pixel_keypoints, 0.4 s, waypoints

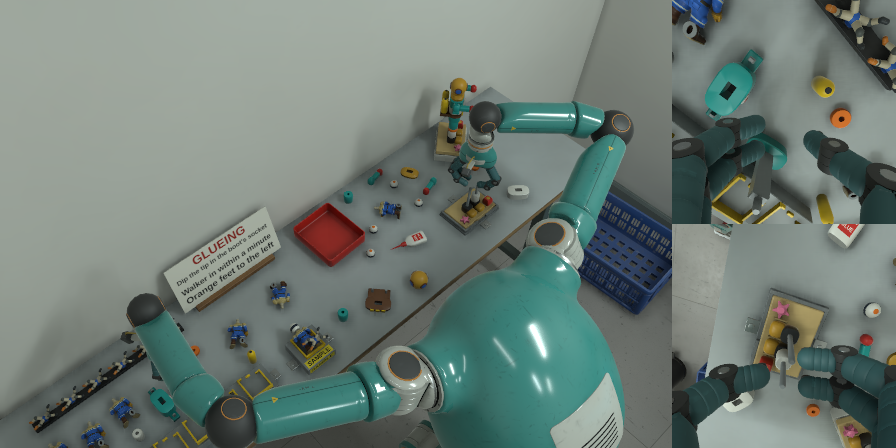R 348 -100 1732, 4 60 80, -88 -35 32, 19, tips 0 -19 130, 12 17 131, -12 17 131. L -362 310 1515, 3 60 80, 14 -80 59, 30, tips 0 24 145, 12 -23 147, -12 -23 147. Base. Camera 1475, -3 -60 -80

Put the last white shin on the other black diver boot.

R641391500643445499627435501t500500500i500500500m500499500 L280765453301784455290812458t500500500i500500500m500500500 B500500500
